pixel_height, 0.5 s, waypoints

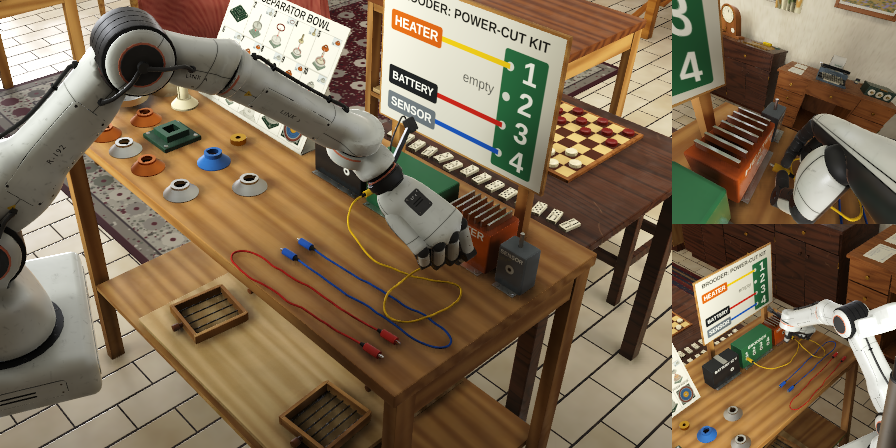R 205 915 1157, 25 94 23, 69 0 -72, 0, tips 26 51 154, 26 78 157, 9 64 88, -14 61 79, -31 59 72. Base. Camera 951, 0 59 81, 100 0 0

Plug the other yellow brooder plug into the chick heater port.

R454249038497498503500t502510495i501492496m500500501r500500499l501501499 B500500500
